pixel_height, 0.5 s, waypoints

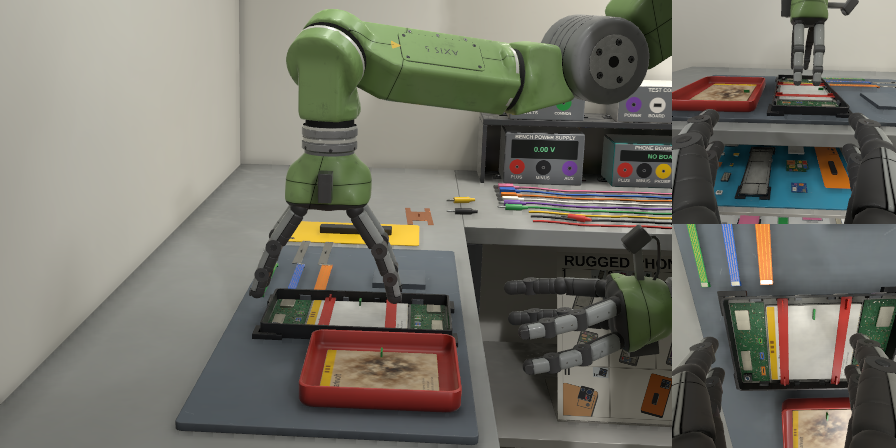R -5 328 1067, 0 100 0, 100 0 -8, 126, tips 19 -75 147, 18 75 147, -18 75 147, -18 -75 147. L 206 351 1009, -98 17 7, 7 0 100, 126, tips 18 74 147, 18 -74 147, -18 -74 146, -18 74 147. Base. Camera 379, 0 24 97, 100 -1 0

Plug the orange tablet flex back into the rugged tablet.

R325272057500500500478t500515499i500485500m500485500r500515500 L524323027t500500500i500501500m500500500r500500501 B500500500
